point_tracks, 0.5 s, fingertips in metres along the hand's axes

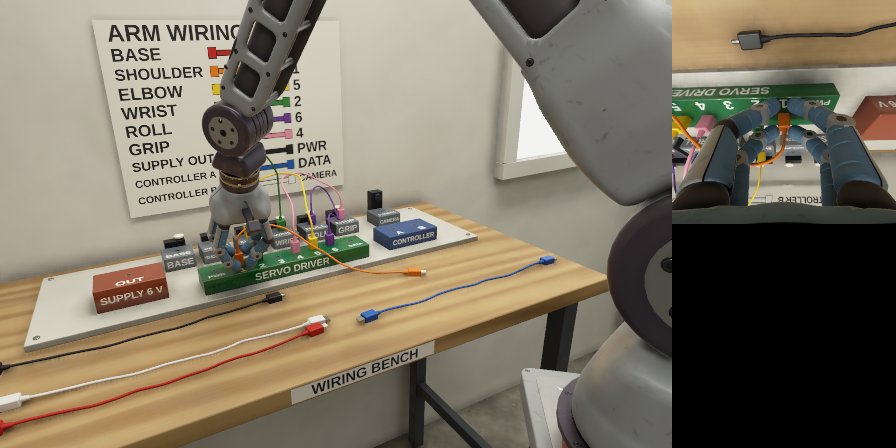R -166 53 787, -12 78 62, -90 18 -40, 7, tips 18 -11 147, 18 12 147, -18 12 147, -18 -14 148. Camera 376, -4 -94 -34
0: (238.8, 197.6, 0.713)
1: (247.1, 252.1, 0.792)
2: (231.9, 255.2, 0.781)
3 thumb: (0.018, -0.011, 0.147)
4 index: (0.018, 0.012, 0.147)
5 middle: (-0.018, 0.012, 0.147)
6 ring: (-0.018, -0.014, 0.148)

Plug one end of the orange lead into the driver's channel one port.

0: (242.3, 197.4, 0.690)
1: (251.5, 253.9, 0.769)
2: (234.2, 257.5, 0.757)
3 thumb: (0.018, -0.014, 0.147)
4 index: (0.018, 0.014, 0.147)
5 middle: (-0.018, 0.013, 0.146)
6 ring: (-0.018, -0.013, 0.146)
